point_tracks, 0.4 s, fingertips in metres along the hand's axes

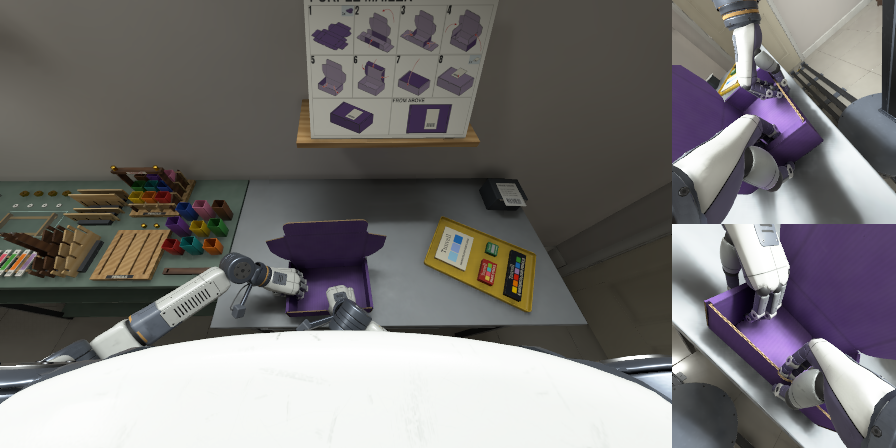R 0 265 687, 3 67 74, -21 -72 66, 0, tips 17 36 125, 22 49 124, 4 47 121, -12 44 120, -28 49 109. L -141 229 722, 3 54 84, -100 0 4, 16, tips 15 -35 122, 21 -66 125, 4 -66 124, -12 -65 121, -28 -67 109. Base. Head 0 57. Camera 1548, 0 -54 -84
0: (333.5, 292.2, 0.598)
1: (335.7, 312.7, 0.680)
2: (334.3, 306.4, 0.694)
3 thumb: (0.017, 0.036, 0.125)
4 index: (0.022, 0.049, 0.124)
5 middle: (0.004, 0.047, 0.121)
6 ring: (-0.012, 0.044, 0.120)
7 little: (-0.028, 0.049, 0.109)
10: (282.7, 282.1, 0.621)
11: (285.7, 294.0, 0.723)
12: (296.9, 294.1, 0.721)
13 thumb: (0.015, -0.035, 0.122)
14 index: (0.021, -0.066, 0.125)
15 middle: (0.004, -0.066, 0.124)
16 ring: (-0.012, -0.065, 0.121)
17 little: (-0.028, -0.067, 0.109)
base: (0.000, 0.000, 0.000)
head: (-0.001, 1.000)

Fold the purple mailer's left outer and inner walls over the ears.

0: (333.3, 292.8, 0.606)
1: (335.8, 313.2, 0.687)
2: (334.4, 306.8, 0.701)
3 thumb: (0.019, 0.071, 0.108)
4 index: (0.019, 0.033, 0.117)
5 middle: (0.004, 0.046, 0.120)
6 ring: (-0.012, 0.043, 0.120)
7 little: (-0.028, 0.050, 0.109)
10: (278.4, 281.7, 0.621)
11: (286.7, 293.6, 0.723)
12: (292.8, 293.5, 0.721)
13 thumb: (0.020, -0.067, 0.108)
14 index: (0.020, -0.043, 0.117)
15 middle: (0.004, -0.053, 0.121)
16 ring: (-0.012, -0.060, 0.120)
17 little: (-0.028, -0.062, 0.109)
